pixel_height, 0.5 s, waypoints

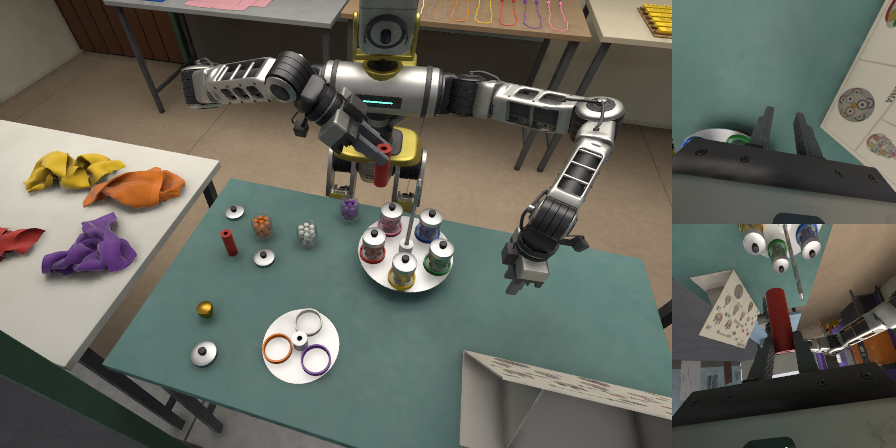R 77 436 545, 76 64 -12, 16 0 99, 27. L 368 701 429, 0 100 0, -20 0 -98, 29. Base. Camera 832, -1 76 65, 100 2 0

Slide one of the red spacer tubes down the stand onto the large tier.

R424143387500494499494 L511281132 B500500500
